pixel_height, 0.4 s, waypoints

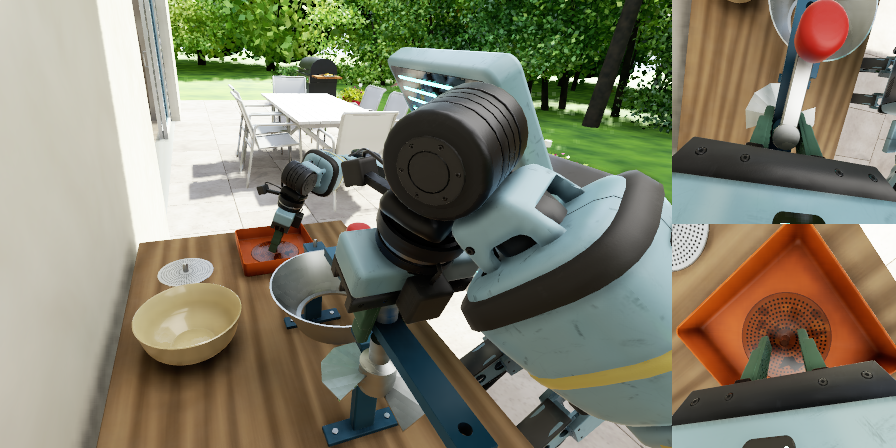R -147 513 933, -32 95 2, 10 1 100, 38. L 54 254 302, -11 94 32, 94 0 34, 28. Base. Camera 544, 2 43 90, 100 -4 0

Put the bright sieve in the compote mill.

R265221102499498501509 L379322292500500500472
